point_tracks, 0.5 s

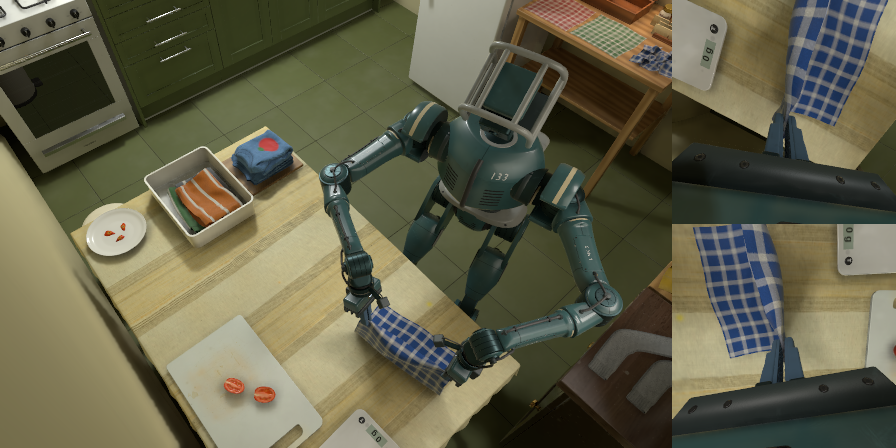R 83 264 1368, 13 77 62, -61 56 -56, 5. L 290 390 1286, -24 55 80, 57 -59 58, 5. Base. Camera 2180, 1 -58 -82
0: (360.8, 288.2, 1.293)
1: (367.7, 315.1, 1.375)
2: (362.5, 321.0, 1.361)
10: (467.2, 357.2, 1.190)
11: (448.5, 369.0, 1.293)
12: (444.3, 376.3, 1.279)
base: (0.000, 0.000, 0.000)

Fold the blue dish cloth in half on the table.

0: (360.4, 290.8, 1.300)
1: (367.1, 317.5, 1.381)
2: (362.1, 323.3, 1.368)
10: (466.0, 359.5, 1.197)
11: (447.4, 371.3, 1.300)
12: (443.4, 378.3, 1.286)
